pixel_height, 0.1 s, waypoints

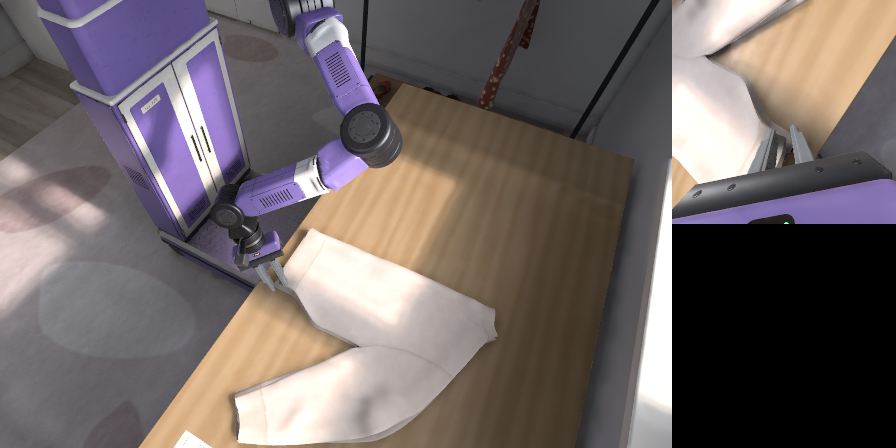R -148 985 506, 31 92 -23, -93 24 -27, 23. Camera 1016, 0 82 57, 100 0 0

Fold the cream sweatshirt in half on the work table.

R274283031498500507503
